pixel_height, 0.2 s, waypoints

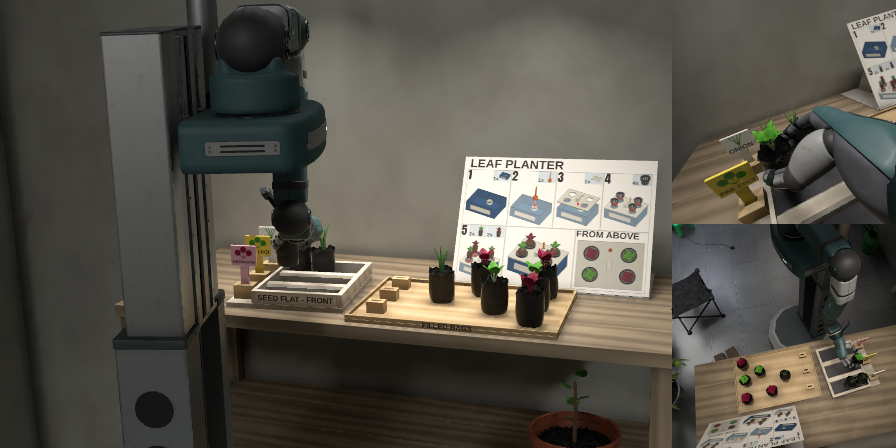R -121 520 2089, -51 55 66, 80 0 61, 44, tips 15 17 124, 20 76 125, 5 76 125. Base. Camera 634, -1 22 97, 100 4 0

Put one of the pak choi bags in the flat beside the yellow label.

R288247102500500500485t501506499i500496499m500498500 B500500500
